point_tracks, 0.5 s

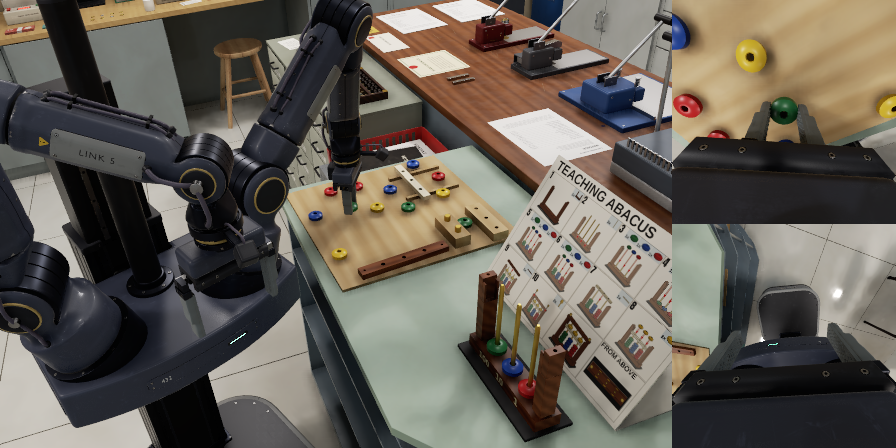R -142 116 864, 8 82 57, -77 41 -48, 110. L 35 -47 1514, 9 82 57, -24 57 -79, 33. Base. Camera 1613, -9 -82 -57
0: (218.4, 236.6, 0.796)
1: (272.5, 283.9, 0.895)
2: (194.1, 328.0, 0.832)
10: (345.7, 161.4, 1.446)
11: (346.9, 209.9, 1.493)
12: (351.7, 198.1, 1.535)
base: (0.000, 0.000, 0.000)

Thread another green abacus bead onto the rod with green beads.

0: (218.6, 236.9, 0.795)
1: (272.7, 284.1, 0.895)
2: (194.3, 328.3, 0.832)
10: (382.2, 163.2, 1.354)
11: (382.6, 210.5, 1.415)
12: (385.7, 206.0, 1.430)
